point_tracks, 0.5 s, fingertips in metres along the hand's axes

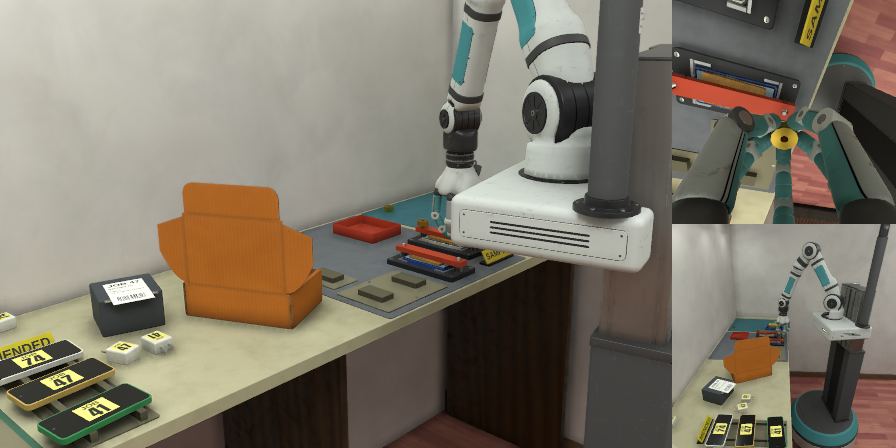R 268 19 1667, 3 96 28, 9 28 -96, 23, tips 0 -19 147, 19 -6 146, 12 16 147, -12 16 147, -18 -6 146. Base. Camera 600, -3 -96 -28
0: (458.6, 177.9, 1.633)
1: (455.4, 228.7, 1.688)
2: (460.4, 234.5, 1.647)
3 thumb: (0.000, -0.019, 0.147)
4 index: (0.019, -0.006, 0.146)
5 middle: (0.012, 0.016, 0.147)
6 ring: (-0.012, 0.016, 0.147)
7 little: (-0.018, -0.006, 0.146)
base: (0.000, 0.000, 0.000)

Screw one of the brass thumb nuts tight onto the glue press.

0: (458.3, 194.8, 1.644)
1: (455.7, 245.9, 1.692)
2: (459.0, 249.9, 1.664)
3 thumb: (0.000, -0.006, 0.140)
4 index: (0.003, -0.002, 0.137)
5 middle: (-0.001, 0.002, 0.137)
6 ring: (0.001, 0.002, 0.136)
7 little: (-0.002, -0.002, 0.137)
